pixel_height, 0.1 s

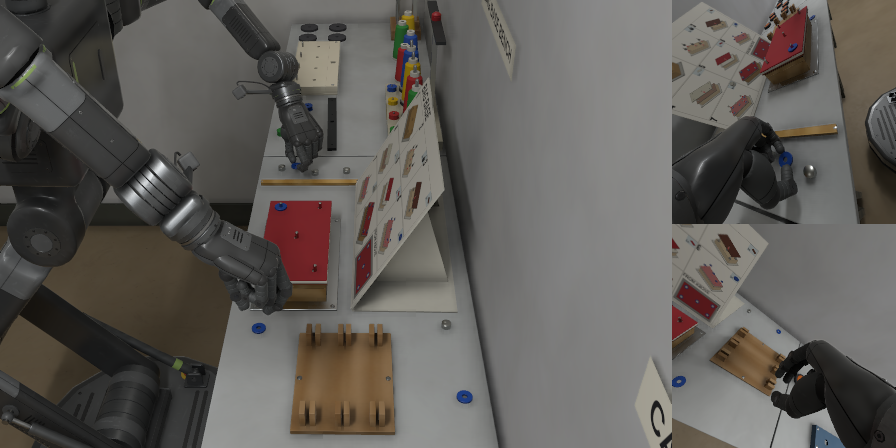R -123 668 752, 0 100 0, 100 0 -3, 18, tips 15 30 125, 24 63 125, 6 63 125, -10 40 66, -22 39 59. L -103 849 1398, 0 100 0, -48 0 88, 9, tips 18 -29 107, 18 -63 108, 7 -44 68, -10 -40 61, -21 -40 55. Base. Camera 862, -1 58 81, 100 2 0

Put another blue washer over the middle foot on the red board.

R255301193500500500499t500500500i500500500m500500500r500500500l500500499 L297172032500494500491t500495497i501507497m500500498r500500498l501499499 B500500500
